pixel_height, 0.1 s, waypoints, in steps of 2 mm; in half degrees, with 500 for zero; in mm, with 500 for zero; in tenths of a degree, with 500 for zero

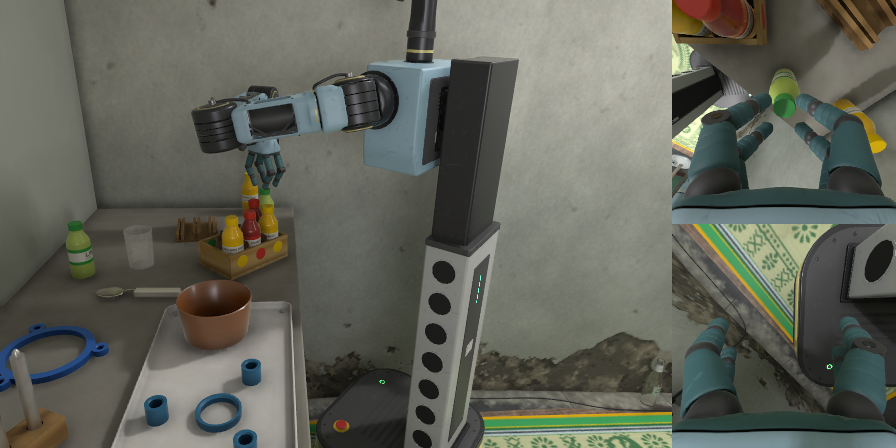R 389 928 1358, 20 97 -14, -57 0 -82, 112, tips 19 -66 131, 19 66 131, -19 66 131, -19 -66 131. L -181 408 1291, 0 100 0, -76 0 65, 24, tips 19 20 131, 19 -21 131, -19 -20 131, -19 21 131. Base. Camera 1359, 1 38 93, 100 -3 0

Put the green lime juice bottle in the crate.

R445332215t500500500i500500500m500500500r500500500 L264187466500501500495t500498500i500502500m500502500r500498500 B500500500
